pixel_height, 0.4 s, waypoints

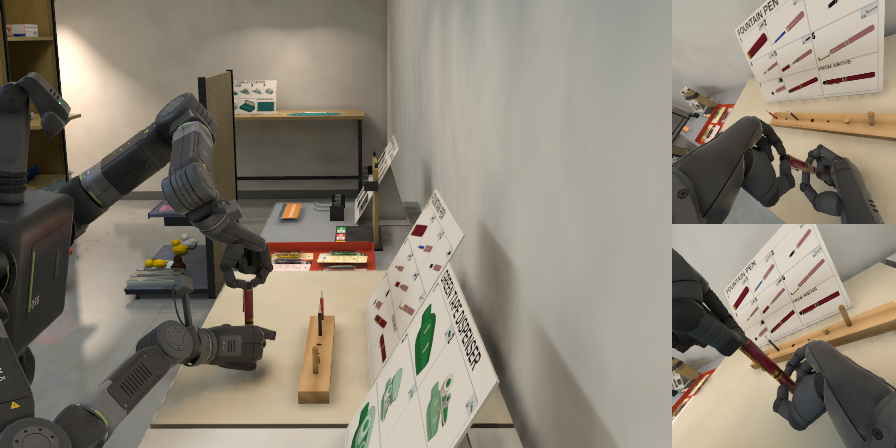R -162 532 1452, 8 29 95, 100 3 -9, 2, tips 17 34 106, 19 58 107, 7 45 63, -10 43 56, -22 41 51. L -163 442 1442, -1 100 -1, -74 -1 -67, 2, tips 18 -34 106, 18 -58 108, 7 -44 66, -10 -40 59, -21 -40 54. Base. Camera 582, 0 22 98, 100 1 0

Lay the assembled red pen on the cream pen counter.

R250335047500500501498t502520489i504481487m500500500r499499500l501500500 L248290137499607500498t500494497i501508496m500500497r500499498l500499498 B500500500
